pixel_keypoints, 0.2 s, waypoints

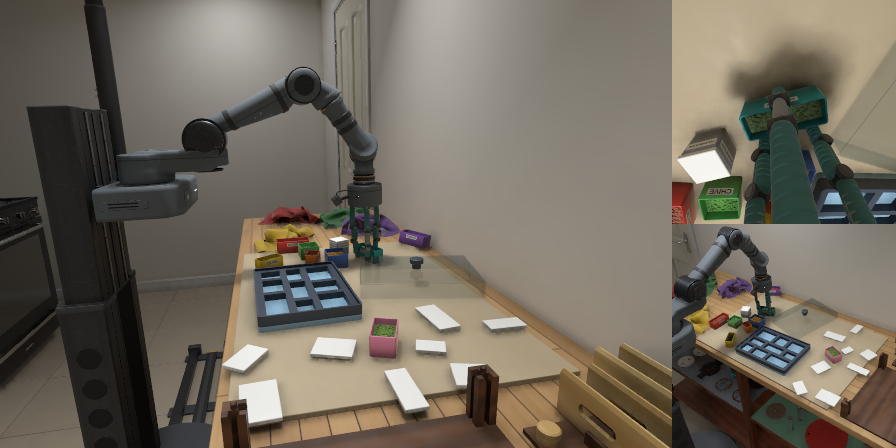R 90 77 1215, 5 97 22, 89 6 -45, 52. Base. Camera 396, -3 -97 -23

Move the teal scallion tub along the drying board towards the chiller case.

R528478501519536499539539502 B500500500
